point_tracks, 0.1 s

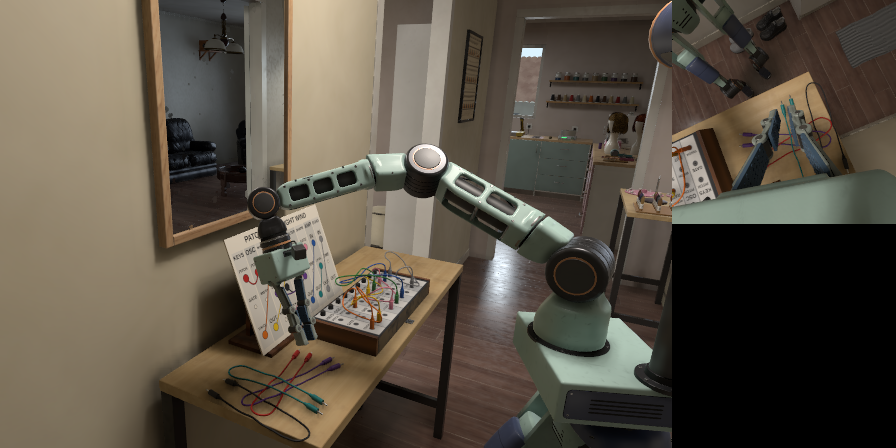R -65 226 979, 30 95 1, -61 20 -77, 17. Base. Camera 1450, 3 -96 -28
0: (285.9, 276.8, 0.978)
1: (309.3, 328.7, 0.993)
2: (297.7, 335.4, 0.965)
base: (0.000, 0.000, 0.000)

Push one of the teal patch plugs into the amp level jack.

0: (278.5, 291.7, 1.000)
1: (303.9, 341.0, 1.018)
2: (290.6, 349.5, 0.984)
